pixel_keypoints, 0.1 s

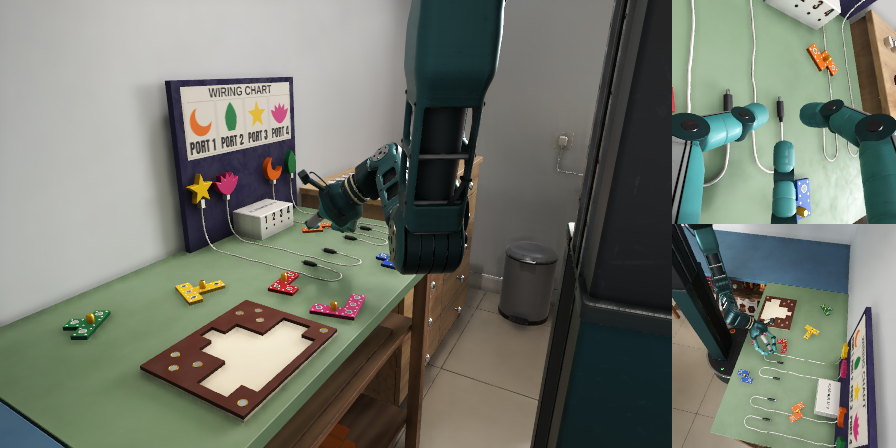R -22 -10 1010, -29 30 91, 82 -42 40, 30, tips 0 -23 152, 20 12 152, -20 12 152. Base. Camera 444, 0 -95 -33

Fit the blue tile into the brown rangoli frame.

R514469509488506507503482510t500500500i500500500m500500500
